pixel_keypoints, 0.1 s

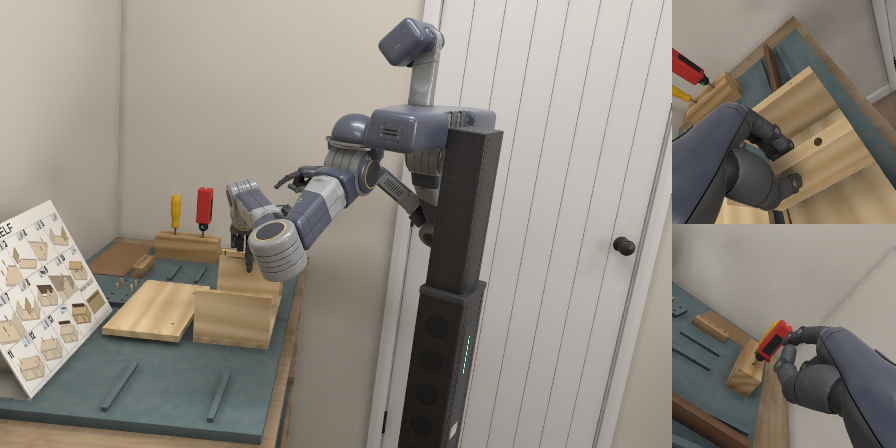R -124 -80 1947, -58 79 21, -81 -57 -13, 0, tips 33 78 95, 29 110 122, 5 40 64, -10 37 59, -22 38 55. L -216 102 1626, -10 96 27, 1 27 -96, 10, tips 16 -31 125, 24 -56 126, 5 -56 125, -10 -43 56, -22 -42 51. Base. Camera 678, 10 -96 -25

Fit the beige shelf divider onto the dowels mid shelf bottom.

R481411500t500500500i500499500m500500500r500500500l500500500 L417493500413563503413559497t502482494i497513495m500504498r500501500l501500500 B500500500
